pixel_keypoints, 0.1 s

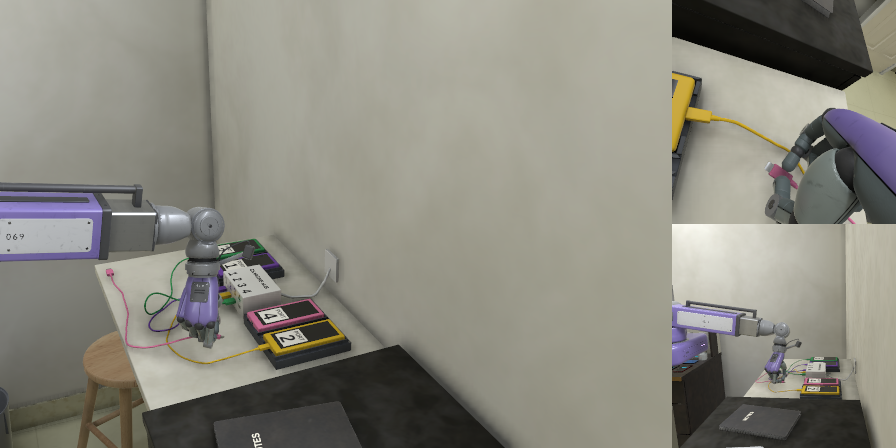R -242 227 1344, 2 76 65, -6 65 -76, 0, tips 18 36 105, 19 56 102, 7 32 70, -8 29 64, -17 31 56. Base. Camera 781, 3 -92 -39

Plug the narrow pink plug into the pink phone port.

R378602512383655513382667514t501509493i501493496m500500500r500500499l500500501 B500500500
